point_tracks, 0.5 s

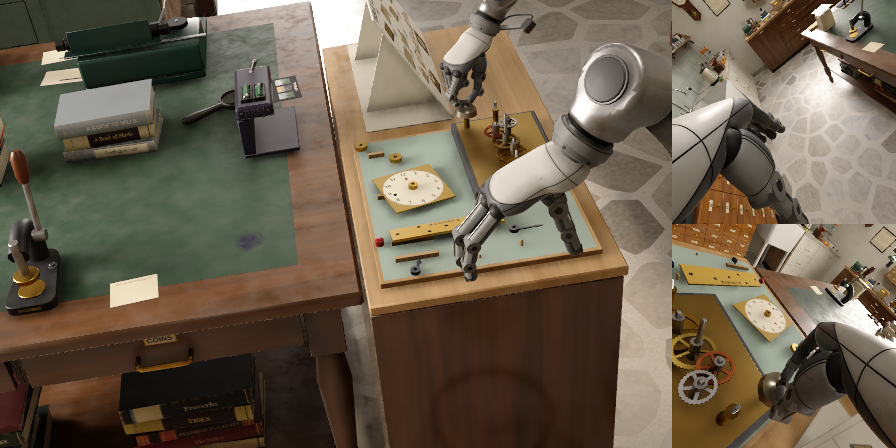R 269 -251 2063, 9 80 59, -82 40 -42, 1, tips 18 40 122, 19 65 123, 7 49 67, -11 46 60. L 210 29 1143, 13 79 60, 99 -16 0, 104, tips 9 10 133, 25 -112 135, 6 -113 135, -11 -113 131. Base. Camera 1172, -13 -79 -60
0: (464.6, 49.1, 1.992)
1: (469.2, 99.8, 2.067)
2: (461.5, 103.4, 2.059)
3: (0.018, 0.040, 0.122)
4: (0.019, 0.065, 0.123)
5: (0.007, 0.049, 0.067)
6: (-0.011, 0.046, 0.060)
10: (516.9, 161.8, 1.071)
11: (572.3, 239.7, 1.143)
12: (465.6, 257.0, 1.143)
13: (0.009, 0.010, 0.133)
14: (0.025, -0.112, 0.135)
15: (0.006, -0.113, 0.135)
16: (-0.011, -0.113, 0.131)
base: (0.000, 0.000, 0.000)

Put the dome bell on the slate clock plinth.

0: (465.1, 60.8, 2.007)
1: (469.4, 110.8, 2.083)
2: (462.1, 114.2, 2.074)
3: (0.017, 0.047, 0.120)
4: (0.020, 0.058, 0.120)
5: (0.007, 0.048, 0.068)
6: (-0.011, 0.046, 0.061)
10: (516.8, 162.1, 1.071)
11: (572.2, 239.9, 1.143)
12: (465.5, 257.3, 1.143)
